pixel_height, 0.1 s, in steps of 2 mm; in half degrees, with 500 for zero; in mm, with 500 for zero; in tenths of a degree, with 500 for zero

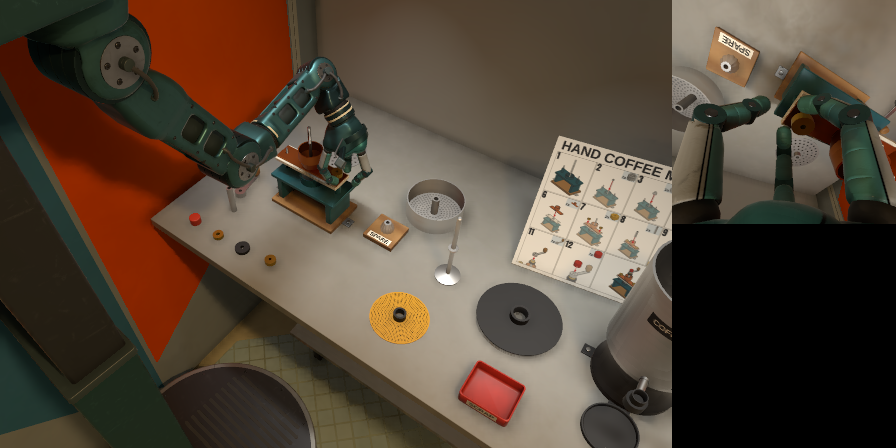R 5 867 903, 0 100 0, -80 0 60, 35, tips 0 -25 152, 22 13 152, -22 13 152. Base. Camera 1774, -2 75 66, 100 2 0

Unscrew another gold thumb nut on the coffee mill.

R337175454500500500499t500500500i499500500m500500500 B500500500
